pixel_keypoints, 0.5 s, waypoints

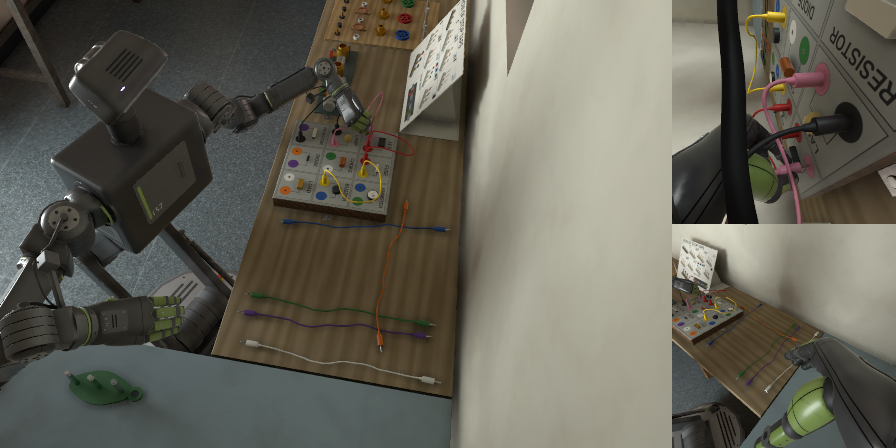R -342 149 954, -8 11 99, 99 -10 9, 96, tips 15 -12 123, 21 106 124, 4 106 125, -13 107 122, -28 104 102. L 102 -293 1663, 73 42 53, -1 -78 62, 2, tips 15 -34 125, 16 -57 126, 7 -44 66, -10 -42 58, -22 -41 53. Base. Camera 1247, 2 -59 -81

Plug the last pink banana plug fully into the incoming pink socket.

R287629500275629500341618500t500500500i500500500 L503328501530356499531360503t501490497i502510497m500501500r500500500l500500500 B500500500
